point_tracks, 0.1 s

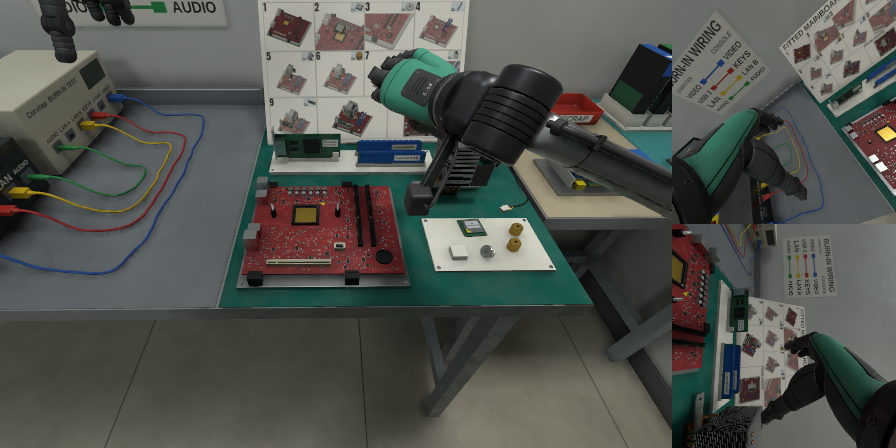R 109 -162 482, 28 -12 95, -79 -60 16, 96, tips 15 -12 123, 21 106 124, 4 106 125, -13 107 122, -28 104 102. L -244 -198 336, 0 70 72, 2 72 -70, 96, tips 15 12 123, 21 -106 124, 4 -106 125, -13 -107 122, -28 -104 102. Base. Camera 403, 1 -70 -72
0: (402.3, 89.6, 0.368)
1: (443.0, 133.8, 0.473)
2: (377.5, 90.5, 0.492)
3: (0.015, -0.012, 0.123)
4: (0.021, 0.106, 0.124)
5: (0.004, 0.106, 0.125)
6: (-0.013, 0.107, 0.122)
7: (-0.028, 0.104, 0.102)
10: (12.6, -151.3, 0.250)
11: (63.2, 47.0, 0.295)
12: (119.4, 11.6, 0.376)
13: (0.015, 0.012, 0.123)
14: (0.021, -0.106, 0.124)
15: (0.004, -0.106, 0.125)
16: (-0.013, -0.107, 0.122)
17: (-0.028, -0.104, 0.102)
base: (0.000, 0.000, 0.000)

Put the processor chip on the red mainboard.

0: (440.5, 82.4, 0.371)
1: (472.0, 147.2, 0.469)
2: (408.3, 103.3, 0.502)
10: (12.5, -150.8, 0.250)
11: (63.1, 47.5, 0.295)
12: (119.2, 11.9, 0.376)
